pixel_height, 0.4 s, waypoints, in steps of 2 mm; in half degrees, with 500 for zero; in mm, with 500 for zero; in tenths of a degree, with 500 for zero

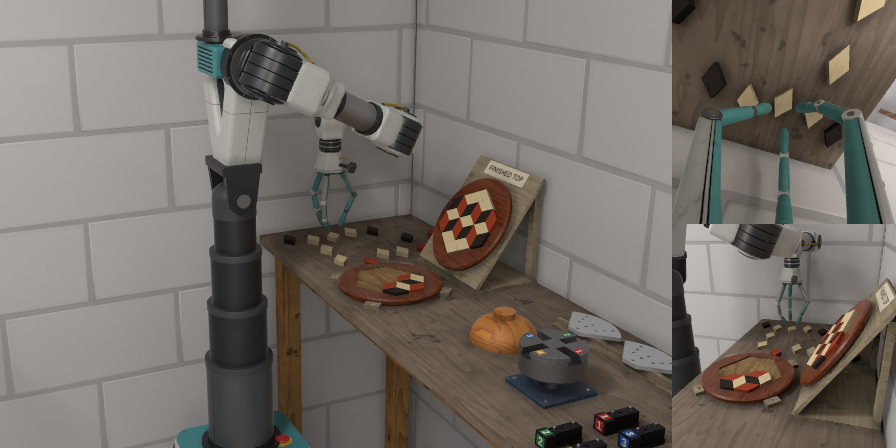R -16 751 2369, 0 100 0, -97 0 -26, 43, tips 0 -28 199, 24 14 199, -24 14 199. Base. Camera 1596, 0 30 95, 100 0 0

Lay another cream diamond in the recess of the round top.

R329232408500500500499t500500500i500500500m501499500 B500500500
